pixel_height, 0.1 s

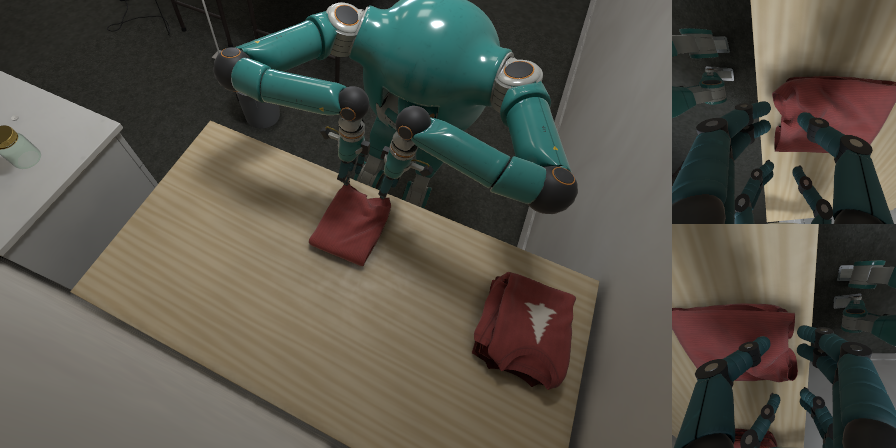R 48 862 577, 2 99 -10, 44 8 89, 29, tips 0 -24 146, 12 23 147, -12 22 147. L 143 859 534, -11 99 -5, -44 -9 -89, 29, tips 0 24 146, 12 -23 147, -12 -23 147. Base. Camera 950, 1 90 44, 100 -1 0

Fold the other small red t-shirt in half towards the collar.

R349173089500500500501t500500500i500499500m500500500 L386186091500500500501t500500500i500500500m500500500 B514499499
